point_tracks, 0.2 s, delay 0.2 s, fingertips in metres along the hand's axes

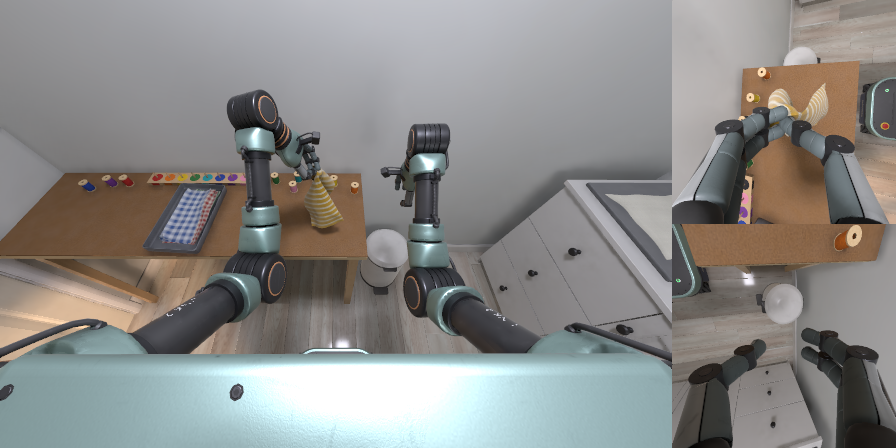R 207 -92 698, 5 37 93, 0 -93 37, 39, tips 0 -29 145, 12 27 146, -12 27 146. L -64 -155 634, 40 24 88, 0 96 -27, 0, tips 0 4 142, 12 -4 144, -12 -5 145. Base. Head 0 56. Camera 710, 0 -56 -83
0: (411.9, 171.0, 0.586)
1: (402.5, 201.8, 0.687)
2: (400.4, 185.2, 0.709)
3 thumb: (0.000, -0.029, 0.145)
4 index: (0.012, 0.027, 0.146)
5 middle: (-0.012, 0.027, 0.146)
10: (287.6, 145.1, 0.528)
11: (312.4, 171.6, 0.632)
12: (312.5, 165.2, 0.637)
13 thumb: (0.000, 0.004, 0.142)
14 index: (0.012, -0.004, 0.144)
15 middle: (-0.012, -0.005, 0.145)
base: (0.000, 0.000, 0.000)
head: (-0.001, 0.979)

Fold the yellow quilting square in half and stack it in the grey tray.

0: (411.9, 171.0, 0.586)
1: (402.5, 201.9, 0.687)
2: (400.4, 185.1, 0.709)
5 middle: (-0.012, 0.028, 0.146)
10: (284.5, 149.2, 0.539)
11: (306.2, 175.4, 0.646)
12: (306.5, 169.2, 0.651)
13 thumb: (0.000, -0.013, 0.132)
14 index: (0.012, 0.008, 0.138)
15 middle: (-0.012, 0.009, 0.138)
